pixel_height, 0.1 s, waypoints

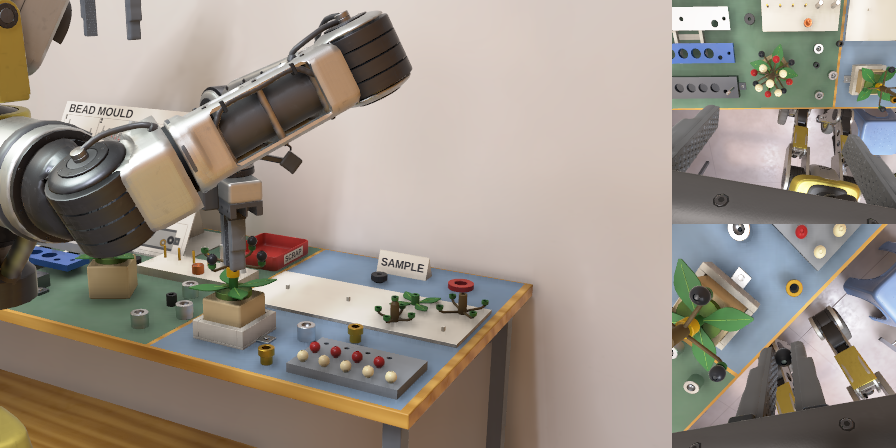R -139 377 1131, 1 100 0, 45 0 -89, 14. L -358 85 1405, 0 100 0, 74 0 -67, 110. Base. Camera 527, 0 28 96, 100 0 0

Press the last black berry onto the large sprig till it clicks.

R209218182500508501493 L111029442 B500500500
